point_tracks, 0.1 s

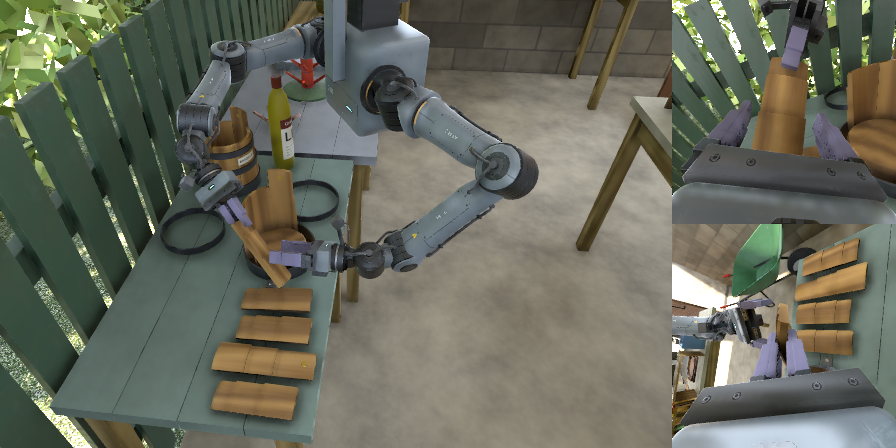R -219 1 1086, 57 82 -5, -79 57 24, 14. L -128 64 1085, -99 -9 14, 16 -20 97, 86. Base. Camera 970, -1 -75 -66
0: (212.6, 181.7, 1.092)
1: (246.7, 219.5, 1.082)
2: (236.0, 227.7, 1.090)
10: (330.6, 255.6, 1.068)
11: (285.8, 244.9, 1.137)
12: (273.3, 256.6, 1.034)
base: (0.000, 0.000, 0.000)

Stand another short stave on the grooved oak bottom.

0: (215.7, 178.8, 1.090)
1: (247.1, 219.3, 1.088)
2: (240.4, 224.0, 1.092)
10: (337.6, 250.6, 1.054)
11: (292.9, 241.5, 1.127)
12: (279.6, 254.6, 1.025)
